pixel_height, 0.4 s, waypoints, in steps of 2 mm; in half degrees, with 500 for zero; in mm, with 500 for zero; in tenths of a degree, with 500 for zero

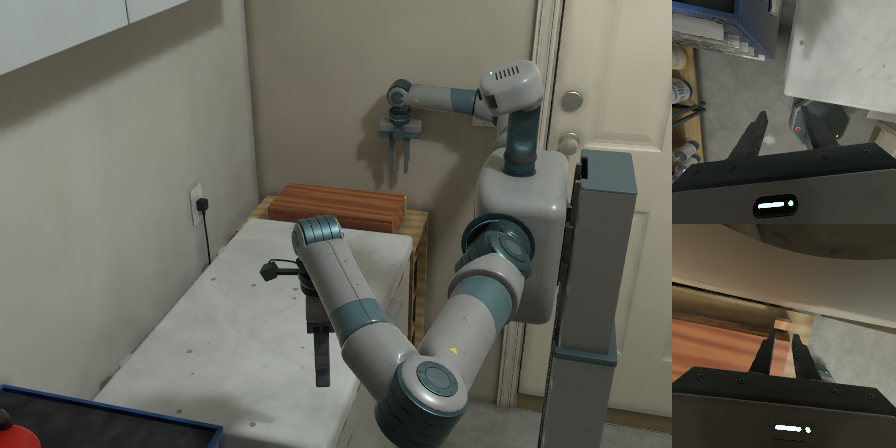R 187 904 2168, 2 99 10, 98 0 -22, 30. L -40 811 1036, 0 100 0, -4 0 100, 63. Base. Camera 1854, -1 45 89, 100 2 0

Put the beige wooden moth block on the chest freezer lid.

R398171469500503499530 L321366522500500500500 B500500500
